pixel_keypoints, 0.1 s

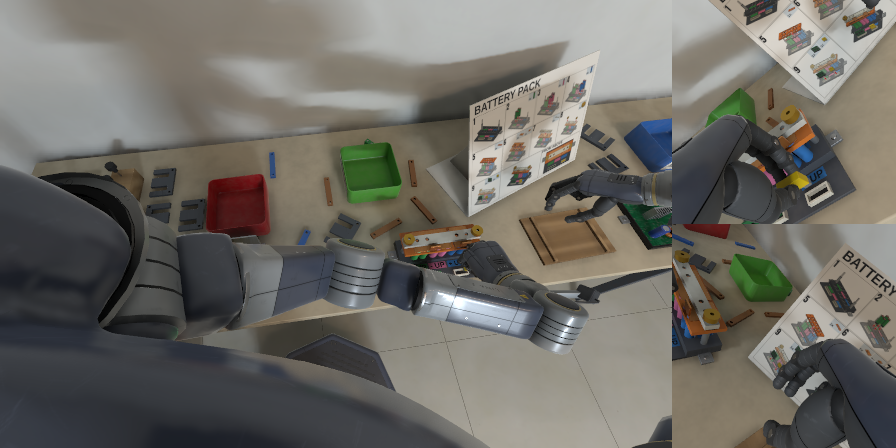R 506 -29 657, -17 48 86, -71 -66 23, 32, tips 15 23 124, 24 70 125, 6 70 125, -10 40 66, -22 40 59. L 309 94 657, -2 30 95, 13 95 -29, 4, tips 15 -36 124, 23 -55 125, 6 -55 125, -10 -43 56, -22 -42 51. Base. Head 22 62. Camera 1560, 0 -47 -88

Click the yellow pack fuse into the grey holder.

R774429501734492499711466502t500500500m500500500r500500500l500500500 L657549549631569543629558539t501487496i499507497m500506497r500501500l500500500 B500500500 E500500
